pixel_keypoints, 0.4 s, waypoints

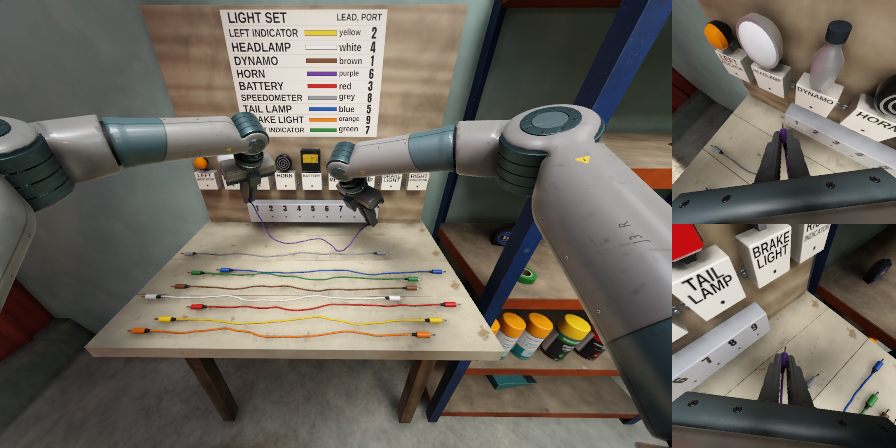R 113 -11 718, 36 51 78, 65 46 -60, 11. L -278 -85 714, -33 45 83, 80 -33 49, 10. Base. Camera 448, 0 -86 -51

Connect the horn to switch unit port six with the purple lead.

R507466465506493481511496501 L426411437439449450433449469 B500500500
